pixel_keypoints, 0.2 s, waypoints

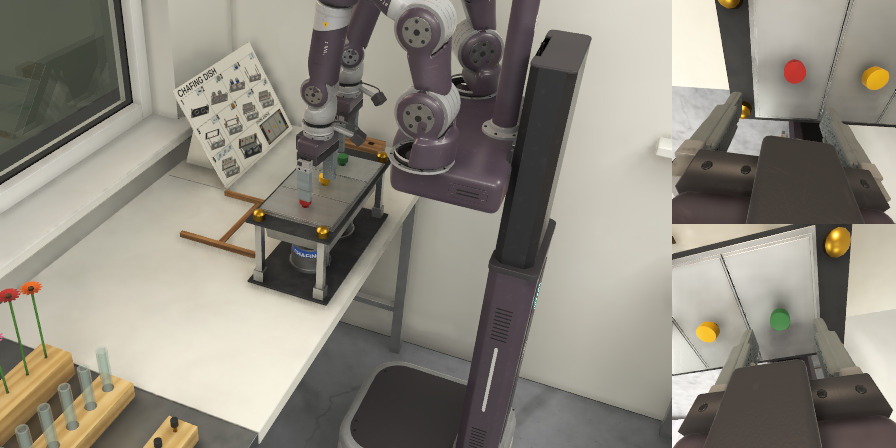R 21 -204 1811, -4 83 55, 39 -50 77, 67. L -41 -86 1618, -4 83 56, 49 -47 73, 94. Base. Camera 1861, 4 -83 -55

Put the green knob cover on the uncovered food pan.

R531250498519333492535307504 L471376424484437429455474425 B500500500
